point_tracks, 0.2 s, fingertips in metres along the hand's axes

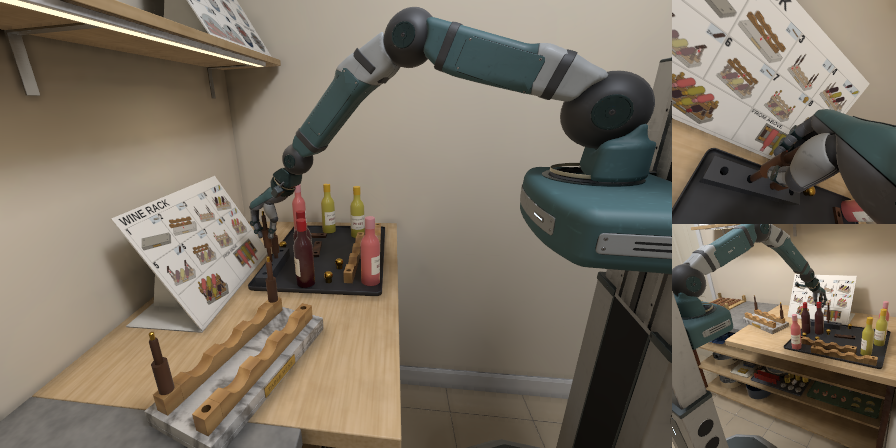R -193 26 928, 4 94 34, -89 -12 44, 15, tips 15 33 124, 22 63 125, 4 63 125. Base. Camera 462, -4 -94 -34
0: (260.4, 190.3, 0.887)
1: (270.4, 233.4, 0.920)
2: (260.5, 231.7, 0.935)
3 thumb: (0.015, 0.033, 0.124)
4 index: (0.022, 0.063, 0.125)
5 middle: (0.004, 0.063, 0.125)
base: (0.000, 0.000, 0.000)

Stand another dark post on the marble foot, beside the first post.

0: (256.3, 181.1, 0.847)
1: (264.8, 226.0, 0.883)
2: (258.6, 225.2, 0.892)
3 thumb: (0.016, 0.045, 0.120)
4 index: (0.021, 0.055, 0.123)
5 middle: (0.004, 0.060, 0.124)
